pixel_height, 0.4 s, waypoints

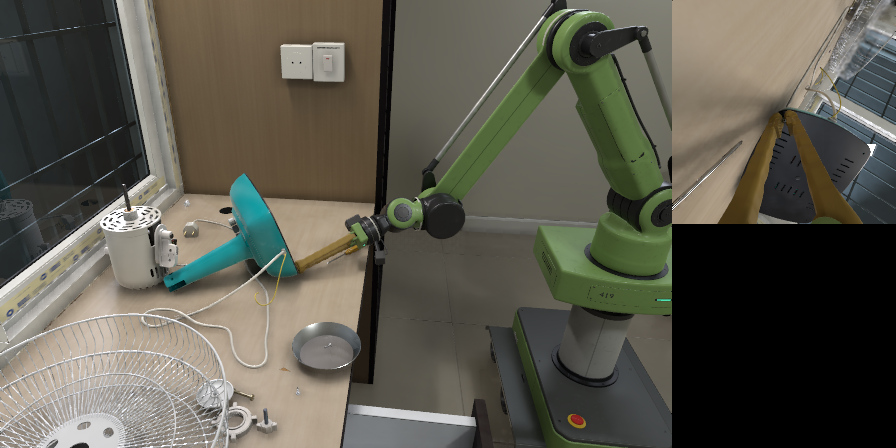R -77 579 911, -88 31 -36, 2 -73 -68, 3. Camera 606, 0 46 89, 100 0 0

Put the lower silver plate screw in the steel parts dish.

R319251057502497499497
